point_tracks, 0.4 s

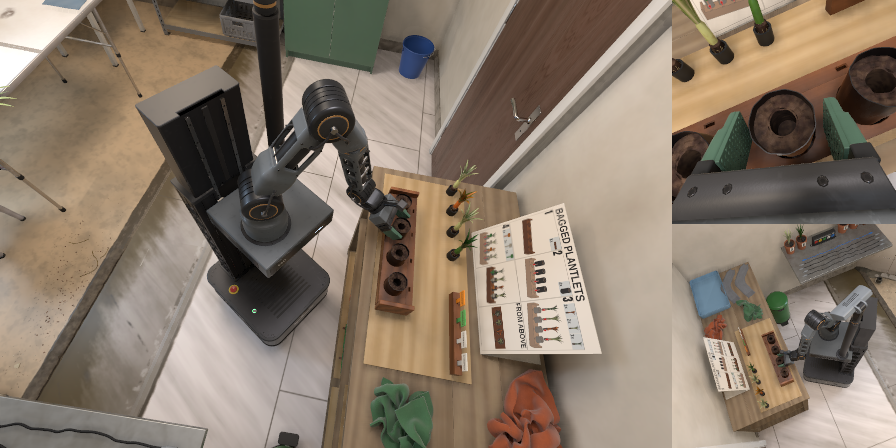R 209 6 1012, 70 61 37, -43 78 -46, 74. Base. Camera 965, 11 -47 -88
0: (374.6, 201.6, 0.968)
1: (403.3, 213.8, 1.034)
2: (393.8, 236.2, 0.990)
base: (0.000, 0.000, 0.000)

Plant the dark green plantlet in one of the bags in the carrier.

0: (373.7, 192.0, 0.935)
1: (400.8, 209.9, 0.995)
2: (394.8, 223.4, 0.969)
